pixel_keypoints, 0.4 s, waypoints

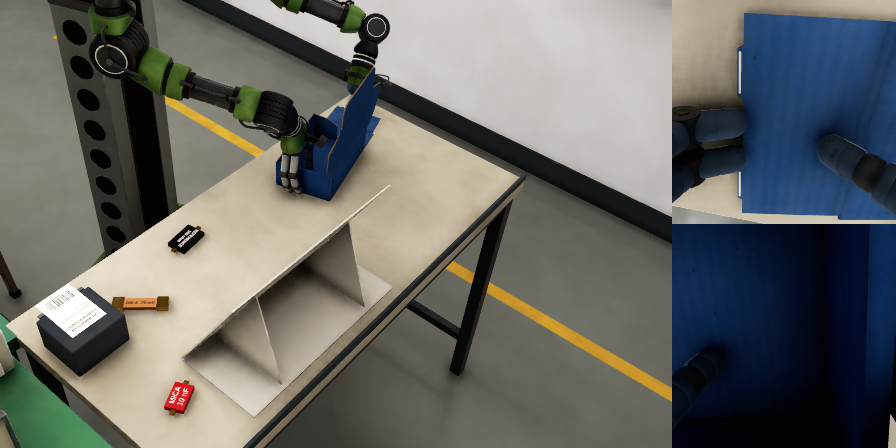R -82 -116 1836, 12 76 64, -37 63 -68, 75, tips 0 -47 145, 12 46 147, -12 46 146. L 52 -286 2050, -8 76 64, -38 57 -73, 39, tips 0 27 129, 12 -28 130, -12 -28 130. Base. Camera 2012, 5 -72 -69

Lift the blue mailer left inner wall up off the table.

R455371506469419503456448509t500502502i500500500m500491501 L522281497512348495521332498t500503501i500501500m500501501 B500500500
